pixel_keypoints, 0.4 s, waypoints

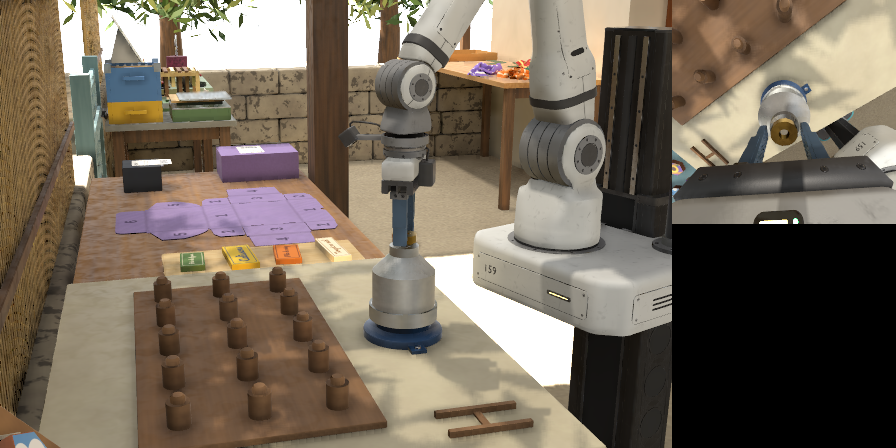R 103 13 1261, 1 96 28, 26 -27 93, 46. Camera 511, -1 -96 -27

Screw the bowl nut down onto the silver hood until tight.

R567396500563518508569506492
